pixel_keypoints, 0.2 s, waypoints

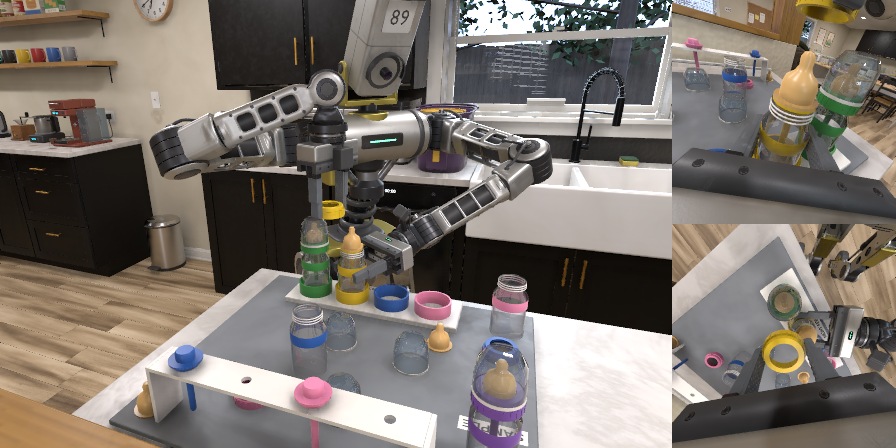R -13 -31 805, 1 94 33, 66 -25 70, 54. L 26 92 861, -81 36 -47, -57 -26 78, 54. Base. Camera 450, -2 -94 -33

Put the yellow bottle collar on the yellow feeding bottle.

R512395529506498524519481531 L557533500502560497522578503 B500500500
